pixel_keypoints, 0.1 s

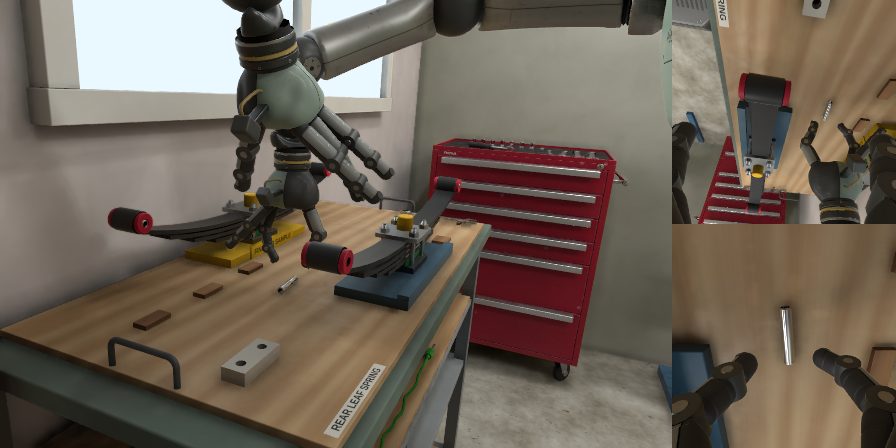R -77 52 834, -4 96 26, -94 -13 31, 42, tips 0 -30 148, 23 103 129, 0 30 150, -23 102 129. L -46 -47 581, 13 79 60, -93 -10 34, 126, tips 0 76 145, 23 -102 130, 0 -74 147, -23 -103 129. Base. Camera 343, 5 -96 -26

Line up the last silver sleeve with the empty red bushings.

R455440500493553485418535514t500457498i500500500m500543497r500500500 L440295500t500500500i500499499m500500500r500500500 B500500500
